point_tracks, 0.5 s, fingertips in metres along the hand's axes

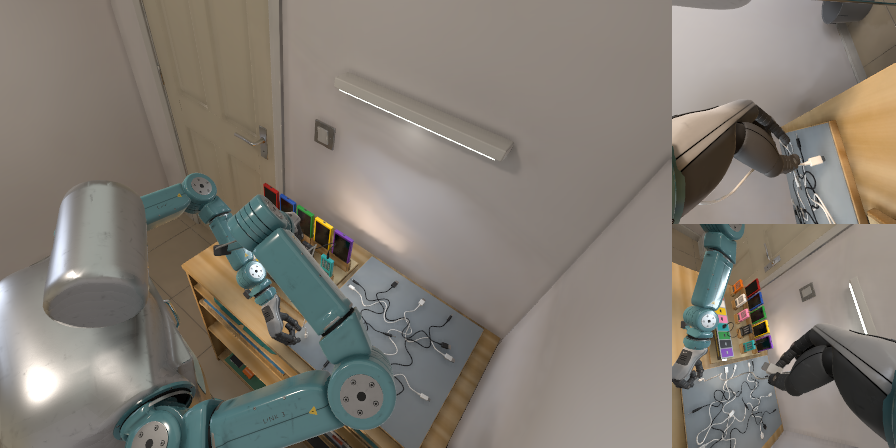R -85 62 744, 21 70 68, 7 -71 70, 2, tips 18 35 124, 18 59 125, 7 45 63. L -113 323 1031, 69 50 53, -4 -70 71, 10, tips 16 -29 123, 16 -64 124, 6 -44 73. Base. Camera 1843, 9 -70 -71
0: (276.4, 211.7, 0.662)
1: (294.0, 256.5, 0.736)
2: (295.6, 248.4, 0.752)
3 thumb: (0.018, 0.035, 0.124)
4 index: (0.018, 0.059, 0.125)
5 middle: (0.007, 0.045, 0.063)
10: (263.9, 318.3, 0.968)
11: (296.6, 328.2, 1.042)
12: (296.2, 337.6, 1.020)
13 thumb: (0.016, -0.029, 0.123)
14 index: (0.016, -0.064, 0.124)
15 middle: (0.006, -0.044, 0.073)
base: (0.000, 0.000, 0.000)

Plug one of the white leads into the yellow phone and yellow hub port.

0: (276.3, 211.6, 0.662)
1: (294.0, 256.0, 0.737)
2: (295.5, 248.8, 0.751)
3 thumb: (0.021, 0.060, 0.114)
4 index: (0.020, 0.035, 0.114)
10: (263.5, 316.5, 1.035)
11: (300.6, 326.8, 1.077)
12: (297.9, 337.2, 1.053)
13 thumb: (0.016, -0.026, 0.124)
14 index: (0.015, -0.068, 0.125)
15 middle: (0.006, -0.043, 0.074)
